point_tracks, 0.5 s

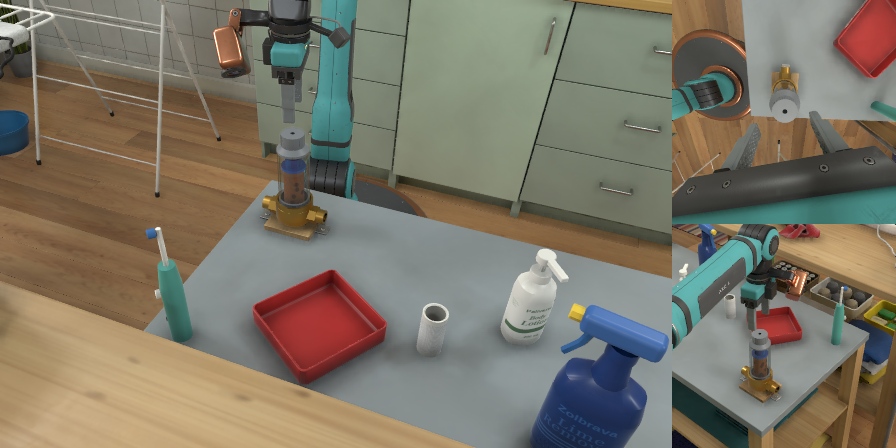R -76 -208 966, -3 78 63, -10 63 -77, 69. Camera 713, 2 -78 -63
0: (289.8, 36.7, 0.890)
1: (295.3, 93.1, 1.000)
2: (287.4, 116.3, 0.931)

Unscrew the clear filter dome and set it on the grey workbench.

0: (289.8, 49.8, 0.904)
1: (304.0, 106.3, 1.007)
2: (278.5, 125.0, 0.952)
